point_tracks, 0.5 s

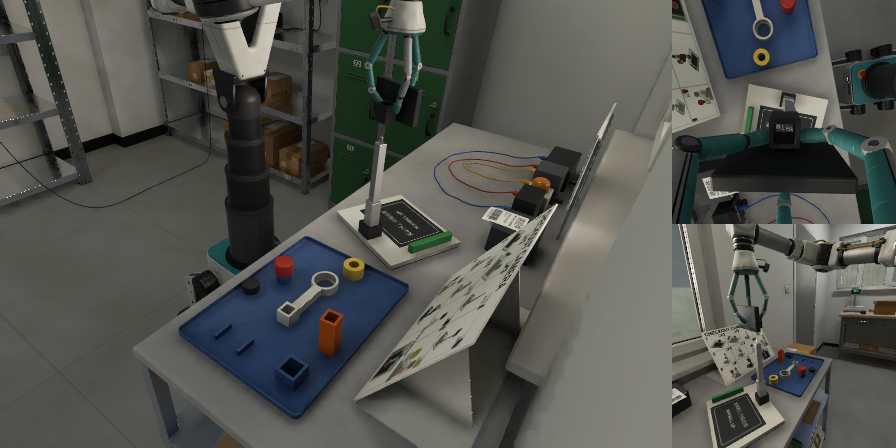R 122 -256 930, -6 83 56, -18 -56 81, 33, tips 0 -22 199, 20 12 199, -20 12 199. Base. Camera 1407, 6 -82 -56
0: (399.8, 44.5, 0.864)
1: (395.6, 108.0, 0.909)
2: (388.4, 99.7, 0.952)
3: (0.000, -0.022, 0.199)
4: (0.020, 0.012, 0.199)
5: (-0.020, 0.012, 0.199)
base: (0.000, 0.000, 0.000)

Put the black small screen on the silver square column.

0: (398.8, 54.4, 0.879)
1: (392.2, 114.9, 0.930)
2: (390.1, 108.7, 0.962)
3: (0.000, -0.011, 0.196)
4: (0.008, 0.002, 0.195)
5: (-0.009, 0.004, 0.195)
